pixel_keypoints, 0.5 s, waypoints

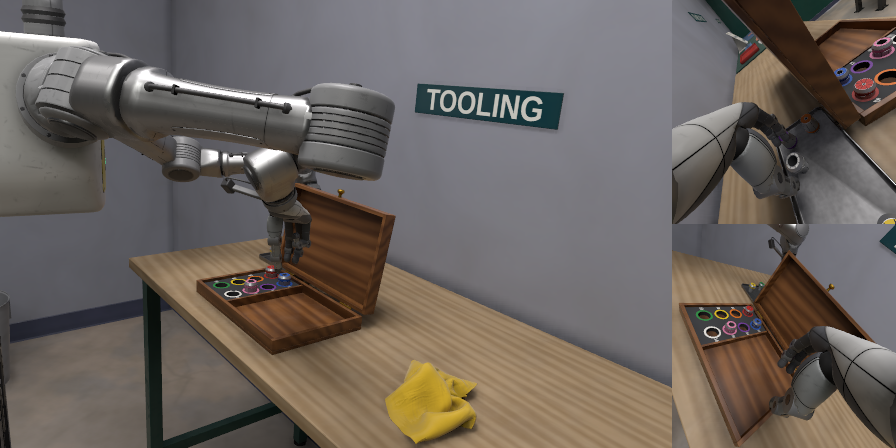R -105 73 1096, -7 96 26, 38 -22 90, 46, tips 13 19 134, 25 82 136, 6 82 135, -10 44 71. L -59 65 1550, -7 96 26, -61 -25 75, 57, tips 13 -14 134, 26 -87 136, 7 -88 136, -11 -44 71. Base. Camera 534, 7 -96 -26

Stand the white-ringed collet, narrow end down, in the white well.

R451467500439560498456546503t500500500i500500500m501500500r500500500 L481486505475543496483549513t503481501i500519500m500519500r500500500 B500500500
